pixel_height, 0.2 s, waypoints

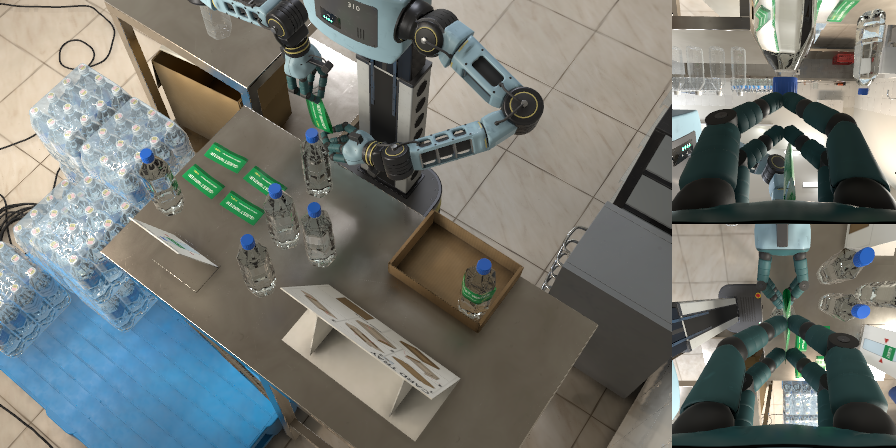R -124 1387 1084, 17 98 -13, -60 0 -80, 0, tips 19 -4 132, 19 10 133, -19 9 133, -19 -6 133. L -94 1549 1064, -74 37 57, -61 1 -80, 0, tips 19 5 130, 19 -8 130, -19 -7 130, -19 7 130. Base. Camera 1840, -4 88 47, 100 5 0

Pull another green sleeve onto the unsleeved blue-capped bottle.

R312092449t500505498i500490496m500491496r500509496 L328138292500500500500t500499499i500503499m500503499r500496499 B500500500
